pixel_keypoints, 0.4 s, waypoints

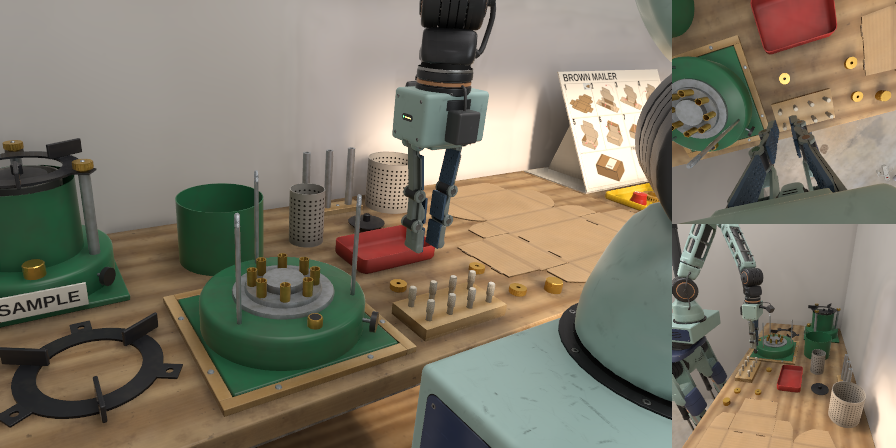R 116 11 691, -4 92 39, 87 -16 47, 22. Base. Camera 398, 5 -92 -39

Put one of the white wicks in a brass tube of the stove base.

R594425523571559522596550521 B500500500
